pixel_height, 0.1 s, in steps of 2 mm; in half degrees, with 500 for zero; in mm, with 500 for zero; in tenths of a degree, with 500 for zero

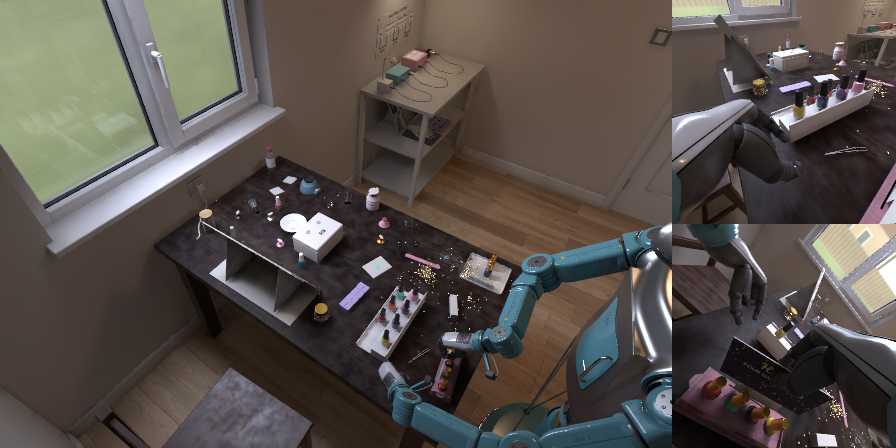R 345 1170 600, -8 99 9, -87 -11 49, 0, tips 16 39 124, 21 49 125, 5 50 125. L 201 1221 567, 41 80 42, 72 0 -70, 21, tips 15 -21 124, 15 -73 126, 7 -43 74. Base. Camera 2058, 0 71 71, 100 0 0

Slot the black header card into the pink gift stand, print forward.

R446353444493499504500t506531484i497476487m500490494 L398371419500500500501t500500500i500501500m500500500
